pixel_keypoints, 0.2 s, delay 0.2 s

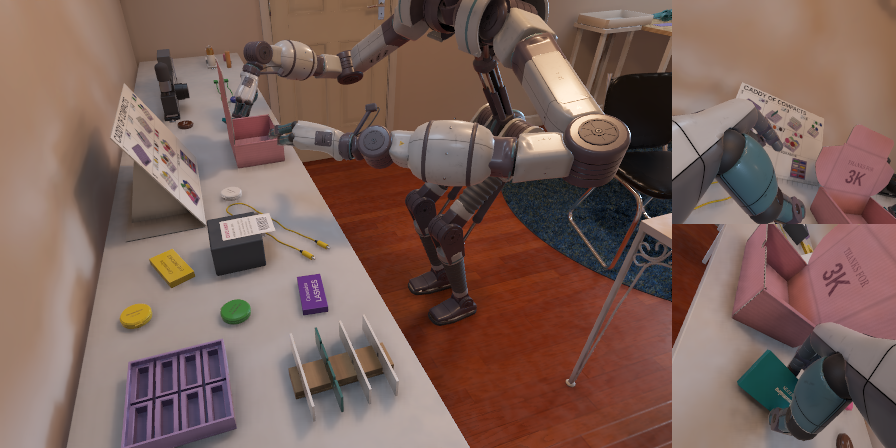R -351 -387 1654, -30 75 58, -16 56 -81, 24, tips 21 28 153, 22 88 155, 9 54 93. L -118 -224 1150, -55 -8 83, 83 6 55, 51, tips 22 -9 153, 22 -106 154, 8 -54 93. Base. Camera 1448, -2 -83 -56

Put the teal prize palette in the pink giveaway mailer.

R412302500408342502403351497t500495500i499505499m500500499 L477364500466374500442367500t500499500i500500500m500500500 B500500500
